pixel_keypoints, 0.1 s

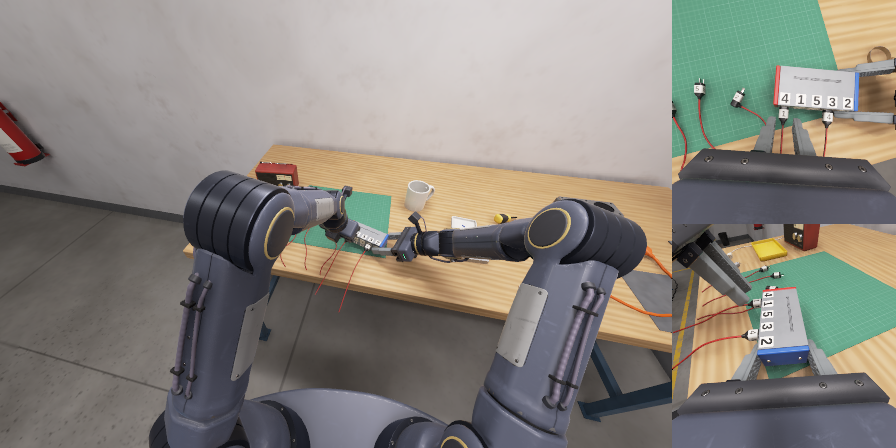R 146 64 796, -72 6 69, 53 -60 60, 61. L 29 40 771, 23 38 90, 85 37 -37, 24. Camera 636, 0 -71 -71

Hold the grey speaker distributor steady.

R578531509539541512547520504 L501503531514527527503518527
